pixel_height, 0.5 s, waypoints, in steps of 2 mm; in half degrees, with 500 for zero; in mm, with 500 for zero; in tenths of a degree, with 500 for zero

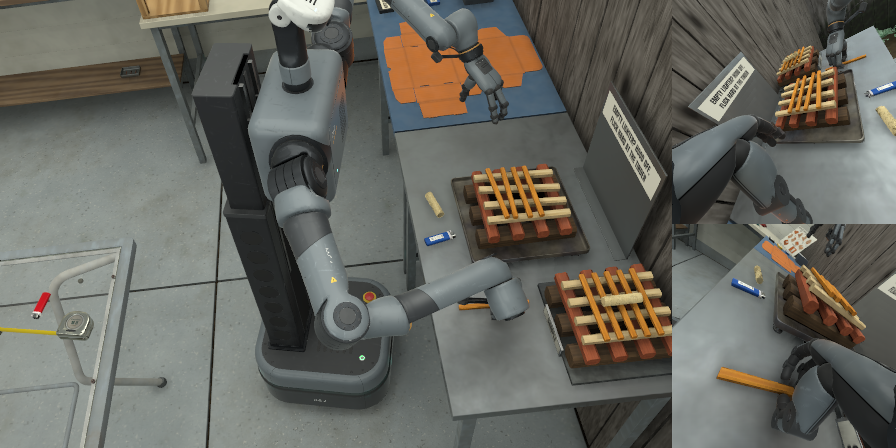R 271 1277 763, 0 100 0, 31 0 95, 9, tips 17 28 107, 26 65 109, 6 44 75, -13 40 66. L 291 1096 1267, 0 100 0, -68 0 74, 96, tips 17 13 122, 29 -106 123, 6 -107 124, -13 -40 66. Base. Camera 2100, -7 77 63, 100 9 0

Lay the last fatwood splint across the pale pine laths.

R495306409499501500492t500505500i500493500m500500500r500500500 L479106502t500500500i500501500m500499500r500500500 B500500500
